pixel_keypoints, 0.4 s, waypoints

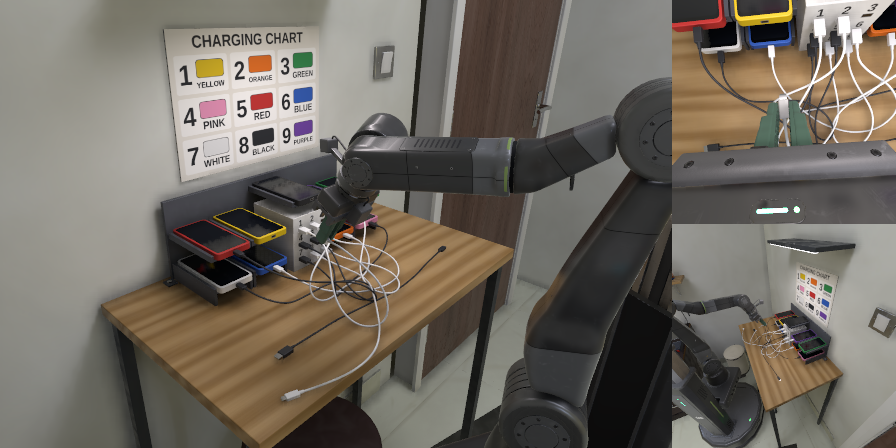R -18 19 898, -38 64 67, 68 -30 67, 11. Camera 1384, 2 -91 -41

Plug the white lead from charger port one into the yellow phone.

R473451558448517556455512548
